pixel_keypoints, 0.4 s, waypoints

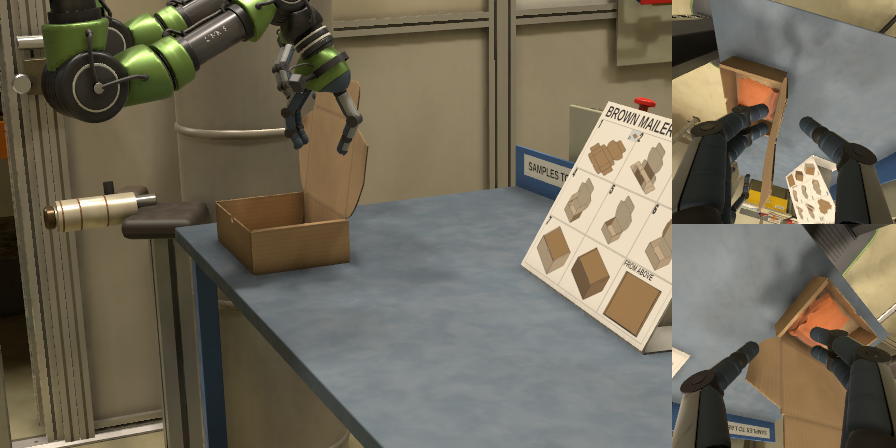R -23 -132 1791, -2 92 40, -90 -19 40, 57, tips 0 -37 146, 12 36 146, -12 38 147. L -60 -252 2130, 3 100 -9, 88 1 47, 34, tips 0 26 146, 12 -25 147, -12 -25 147. Base. Camera 536, -4 -97 -25

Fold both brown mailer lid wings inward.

R505236485519349495479341482t500507499i500494500m500494500 L465209500478303499456300501t500499500i500502500m500501500 B500500500
